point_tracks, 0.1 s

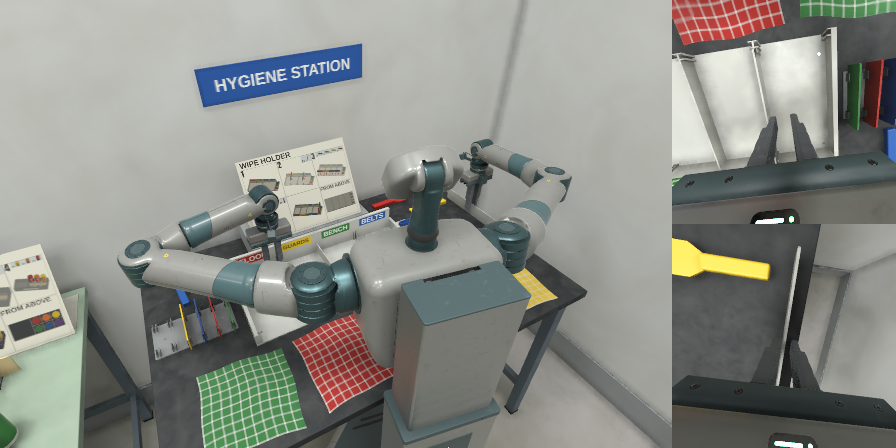R 578 -84 1654, 4 80 60, 90 -29 33, 22. L -196 140 1243, 4 80 60, -89 29 -34, 24. Base. Camera 982, -4 -80 -60
0: (474.9, 179.1, 1.582)
1: (466.0, 204.8, 1.647)
2: (473.7, 202.0, 1.661)
10: (269.0, 237.5, 1.171)
11: (267.6, 268.8, 1.235)
12: (280.5, 264.3, 1.250)
base: (0.000, 0.000, 0.000)

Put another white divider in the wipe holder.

0: (474.4, 181.9, 1.590)
1: (465.6, 207.3, 1.655)
2: (473.2, 204.6, 1.669)
10: (268.9, 237.5, 1.171)
11: (267.6, 268.8, 1.235)
12: (280.5, 264.3, 1.250)
